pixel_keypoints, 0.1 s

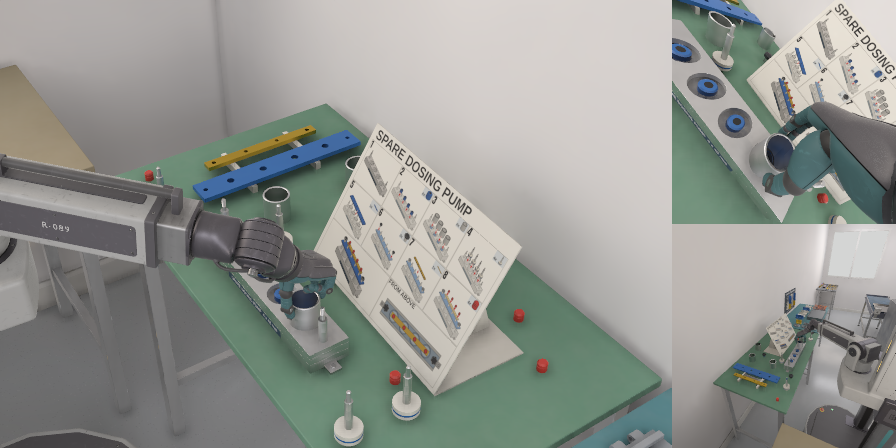R -52 132 1641, 3 79 61, 64 -48 59, 58, tips 15 8 123, 24 82 123, 7 80 124, -8 29 65, -17 30 57. Base. Camera 1220, -1 -78 -63

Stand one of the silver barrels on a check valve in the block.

R465511488449613486487572491t500492499i500510499m499511499r499501505l500501507
